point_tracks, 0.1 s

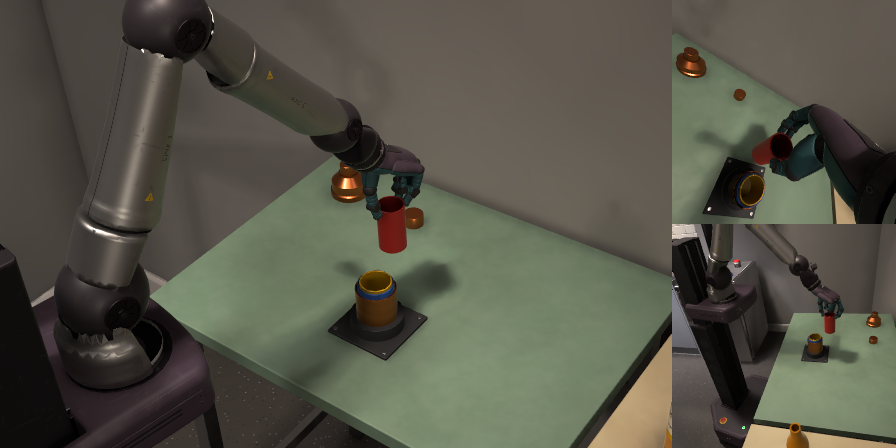R 86 -32 1634, 7 79 61, 74 -45 50, 39, tips 15 19 124, 24 73 125, 7 73 125, -10 42 56, -22 41 52. Base. Camera 1183, -7 -79 -61
0: (386.5, 139.2, 1.561)
1: (376.0, 211.1, 1.619)
2: (402.7, 194.6, 1.649)
3: (0.015, 0.019, 0.124)
4: (0.024, 0.073, 0.125)
5: (0.007, 0.073, 0.125)
6: (-0.010, 0.042, 0.056)
7: (-0.022, 0.041, 0.052)
base: (0.000, 0.000, 0.000)

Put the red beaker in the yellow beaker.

0: (371.3, 154.7, 1.519)
1: (363.9, 225.5, 1.582)
2: (385.1, 212.7, 1.604)
3: (0.016, 0.030, 0.122)
4: (0.024, 0.067, 0.124)
5: (0.007, 0.067, 0.123)
6: (-0.010, 0.044, 0.056)
7: (-0.021, 0.041, 0.051)
